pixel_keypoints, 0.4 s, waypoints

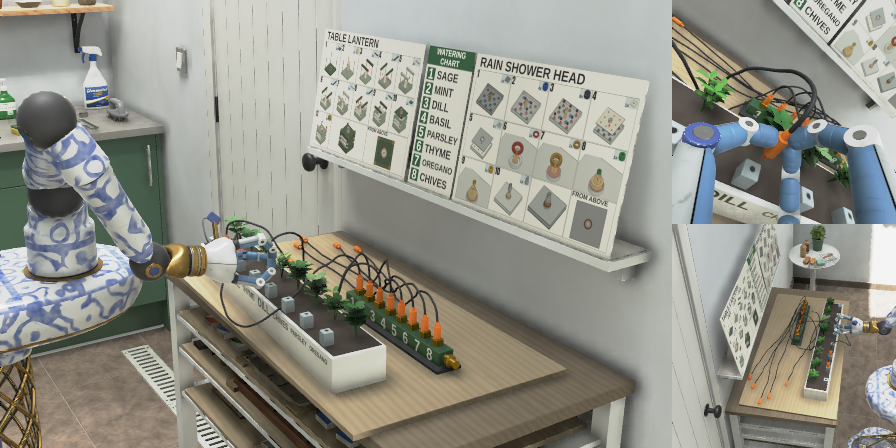R -123 71 1748, 89 0 45, 45 13 -88, 7, tips 0 -14 132, 9 7 132, -3 9 131. Base. Camera 1623, 0 -95 -31

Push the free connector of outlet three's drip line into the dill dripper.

R381557499435553498439556502t500514492i487490488m508488490 B500500500
